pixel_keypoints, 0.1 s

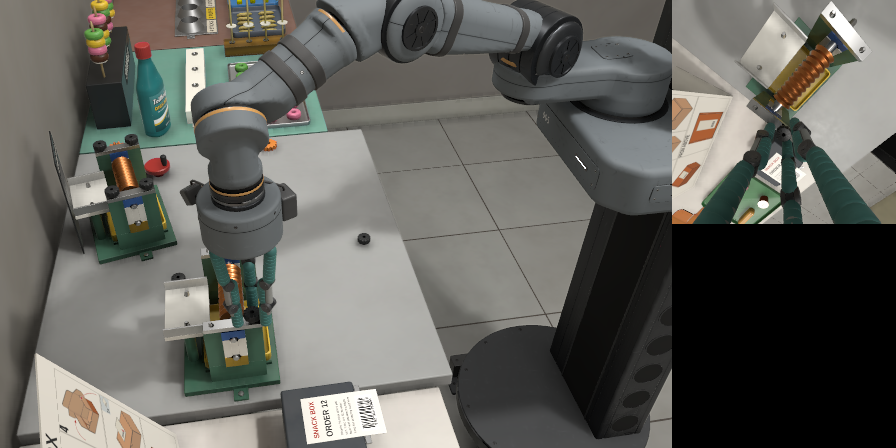R -115 119 921, 0 77 64, -6 -63 77, 28. Base. Camera 821, 0 -77 -64

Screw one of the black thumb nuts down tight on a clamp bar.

R408530500415648500416609500
